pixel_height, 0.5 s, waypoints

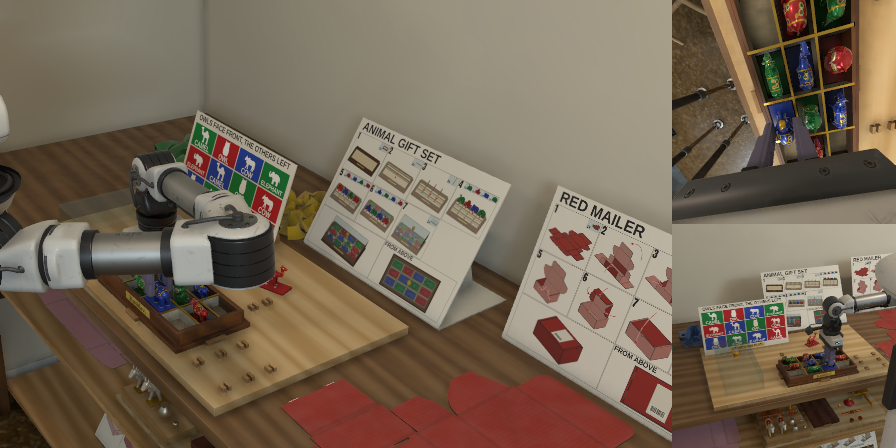R -273 829 1387, -1 100 0, 78 1 62, 25. Base. Camera 913, 2 44 90, 100 -5 0

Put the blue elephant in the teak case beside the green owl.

R158294065500500500477
